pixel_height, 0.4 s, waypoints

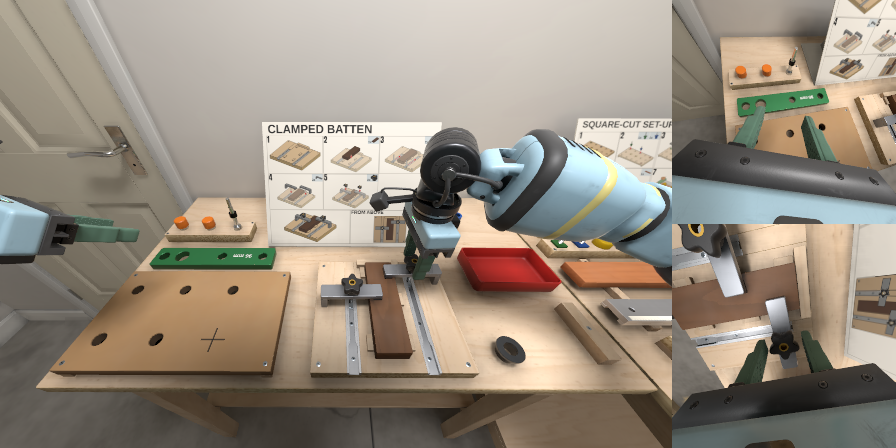R 152 337 286, 0 100 0, -5 0 100, 48. L -346 232 262, 26 70 66, 93 0 -37, 52. Base. Head 0 40. Camera 420, 0 64 77, 100 0 0

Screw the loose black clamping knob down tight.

R414259088500501500505 L114229187 B500500500 E500500
